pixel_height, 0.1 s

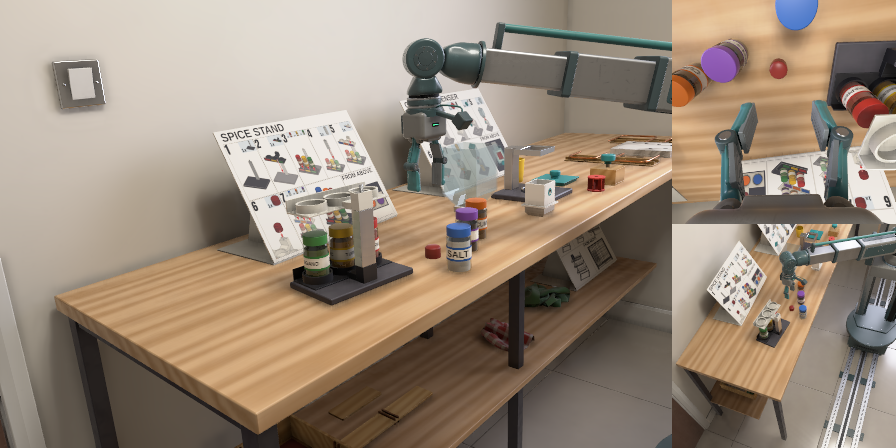R 157 237 1099, 0 100 -1, -77 -1 -64, 56. Base. Camera 391, -2 27 96, 100 7 0

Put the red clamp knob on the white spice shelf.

R431206103501453500500 B500500500
